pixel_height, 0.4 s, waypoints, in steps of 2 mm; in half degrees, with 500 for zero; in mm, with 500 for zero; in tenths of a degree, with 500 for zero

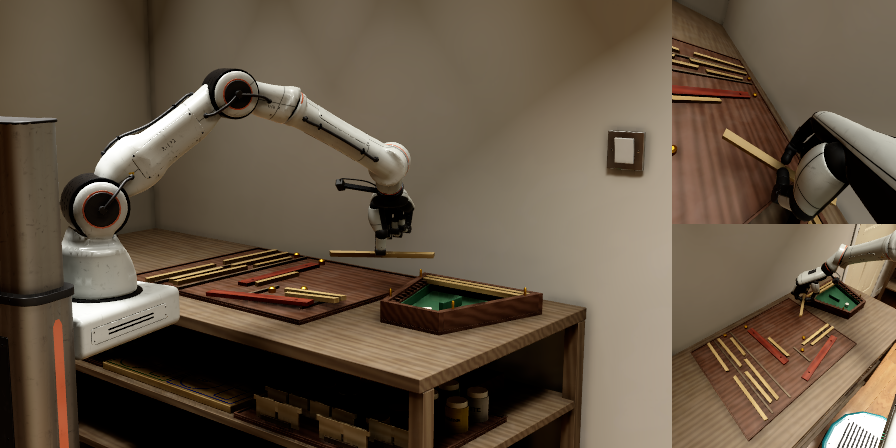R 108 494 2320, 0 100 10, 8 -10 99, 0, tips 25 51 155, 26 81 157, 9 64 89, -14 60 80, -31 59 73. Base. Camera 1414, 0 18 98, 100 0 0

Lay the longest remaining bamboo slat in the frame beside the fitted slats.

R438261460505552497501t501505498i500496498m500500500r500500500l501500501 B500500500
